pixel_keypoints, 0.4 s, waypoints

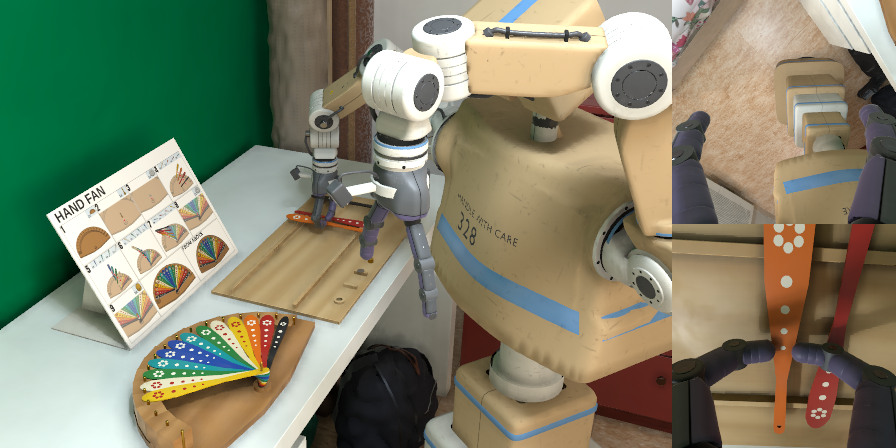R -25 2 2025, 0 89 46, 39 -42 82, 12, tips 0 -15 129, 0 14 129. L 72 62 991, 1 89 46, -44 -41 80, 126, tips 0 75 146, 0 -74 147. Base. Camera 1678, 0 -89 -46

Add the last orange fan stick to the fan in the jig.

R468447429469522433470516429t500503499i500497498 L562440499 B500500500
